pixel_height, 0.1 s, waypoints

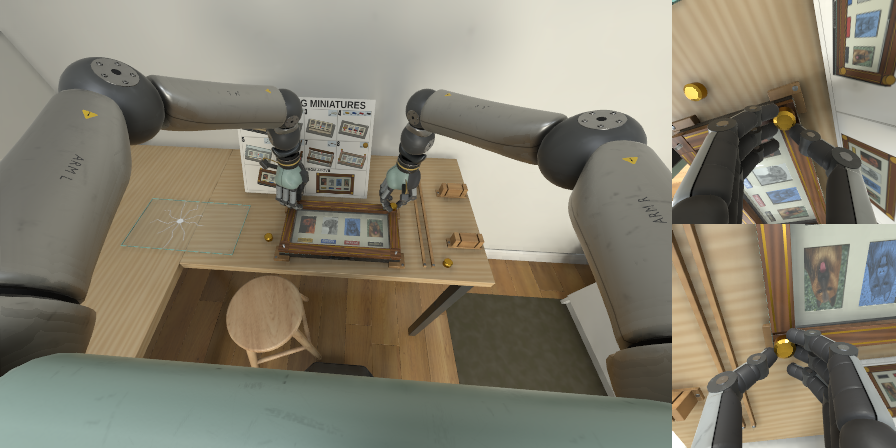R 180 601 506, -5 100 -1, -100 -5 8, 17, tips 0 -16 145, 23 12 146, 0 18 147, -23 9 145. L -125 598 515, -1 100 -3, 45 3 89, 12, tips 0 15 143, 23 -15 147, 0 -15 146, -23 -12 145. Base. Head 4 54. Camera 655, 0 82 58, 100 0 0

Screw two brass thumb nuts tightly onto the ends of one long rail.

R395202055499603499485t500504498i500498499m500495498r500502501 L292201056500602500488t500493497i500507497m500503498r500501500 B500500500 E495498
